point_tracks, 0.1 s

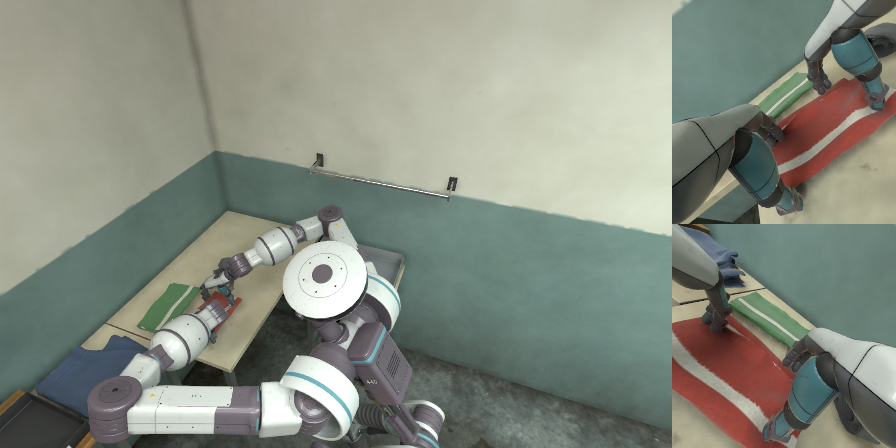R -526 336 1663, -7 79 61, -97 -19 13, 99, tips 21 -5 153, 30 114 155, 6 114 155. L -545 444 1516, -8 78 62, 88 35 -33, 93, tips 21 -1 153, 30 -114 155, 6 -114 155. Base. Camera 2093, 1 -80 -59
0: (213.7, 279.5, 1.590)
1: (229.6, 301.1, 1.656)
2: (204.8, 295.5, 1.671)
3: (0.021, -0.005, 0.153)
4: (0.030, 0.114, 0.155)
5: (0.006, 0.114, 0.155)
10: (196.7, 313.4, 1.442)
11: (211.8, 338.4, 1.497)
12: (190.8, 325.9, 1.535)
13: (0.021, -0.001, 0.153)
14: (0.030, -0.114, 0.155)
15: (0.006, -0.114, 0.155)
base: (0.000, 0.000, 0.000)

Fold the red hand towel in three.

0: (213.2, 279.6, 1.592)
1: (224.8, 300.2, 1.660)
2: (208.4, 296.4, 1.670)
3: (0.022, 0.025, 0.154)
4: (0.030, 0.100, 0.156)
5: (0.006, 0.106, 0.154)
10: (196.0, 313.2, 1.443)
11: (211.1, 338.2, 1.498)
12: (190.1, 325.7, 1.536)
14: (0.030, -0.115, 0.155)
15: (0.006, -0.115, 0.155)
